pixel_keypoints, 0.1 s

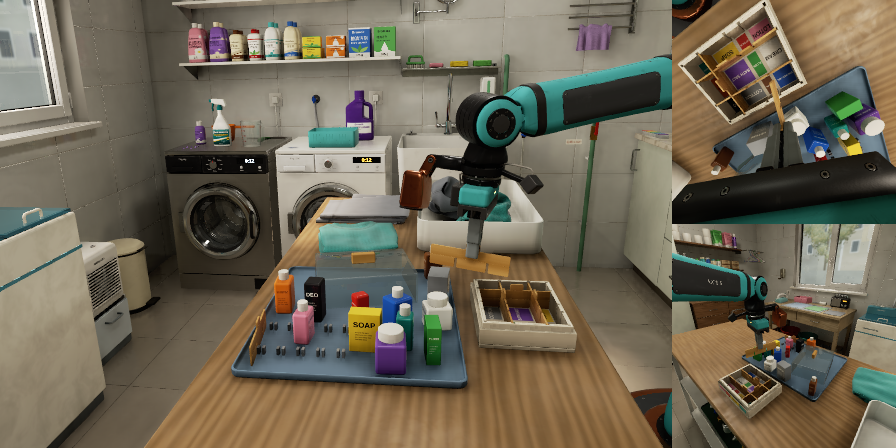R 239 45 922, -3 95 31, -43 27 -86, 2. Base. Camera 1293, -3 -96 -29

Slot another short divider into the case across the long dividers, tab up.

R691448516680544512682549516 B500500500
